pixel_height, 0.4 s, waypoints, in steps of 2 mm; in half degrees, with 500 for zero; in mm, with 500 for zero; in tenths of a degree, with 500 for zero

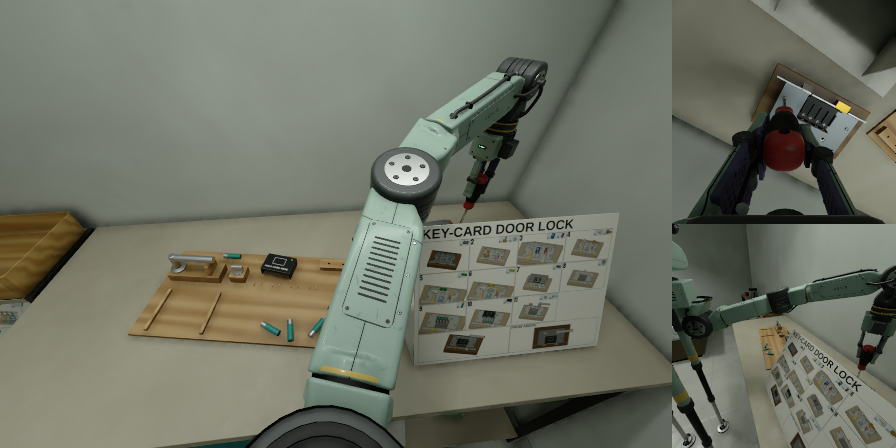R 350 370 558, 0 100 0, -79 0 -61, 30. Base. Camera 1354, 0 66 75, 100 0 0

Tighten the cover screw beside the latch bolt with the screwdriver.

R474187492500576500491 B500500500
